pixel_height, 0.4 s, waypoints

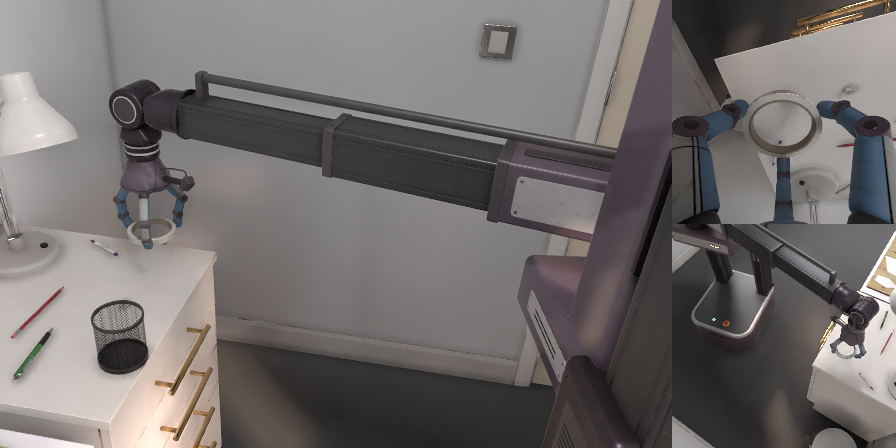R -317 639 1070, 0 100 0, -79 0 -61, 85, tips 0 -52 147, 43 24 146, -43 24 146. Camera 735, 3 50 87, 100 -5 0

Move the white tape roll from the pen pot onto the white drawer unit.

R152249047500500500486t500507499i490495499m510494499
